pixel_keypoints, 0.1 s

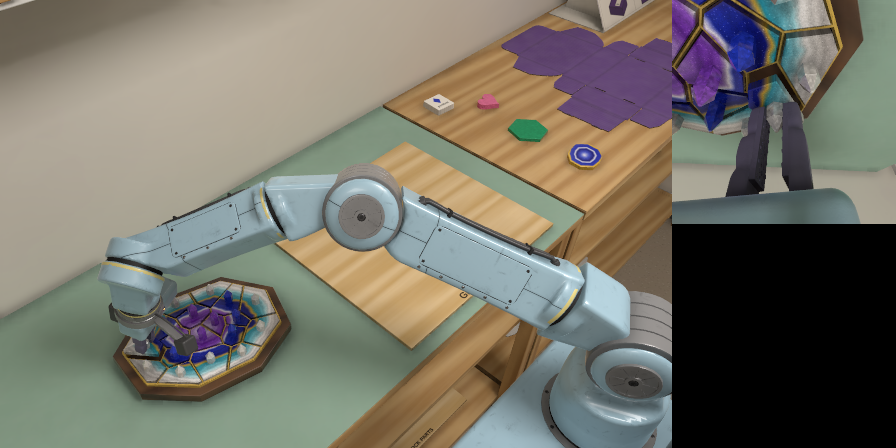R -308 191 1007, -16 68 71, -33 65 -69, 12. Base. Camera 884, 0 -73 -68

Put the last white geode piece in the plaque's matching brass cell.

R304616507313672504304691508 B500500500
